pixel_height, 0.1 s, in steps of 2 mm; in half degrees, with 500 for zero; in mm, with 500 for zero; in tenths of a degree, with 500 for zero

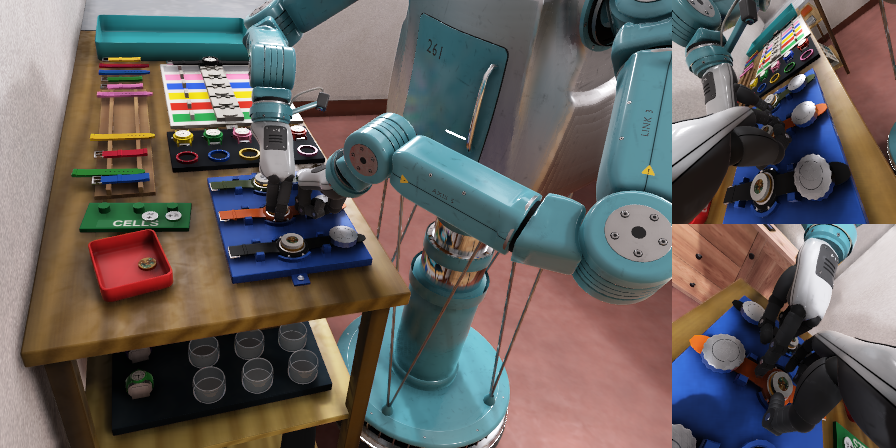R -43 473 700, 0 100 0, 12 0 -99, 21, tips 16 21 107, 17 72 108, 6 44 74. L 22 470 653, -1 100 2, 66 2 -75, 0, tips 33 -78 94, 29 -112 121, 5 -40 64. Base. Camera 1297, 6 57 82, 99 -11 0

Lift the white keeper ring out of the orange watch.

R277209412500500500493t501505500i501495500m500500500 L318233410496500497500t500500500i498510503m500500500
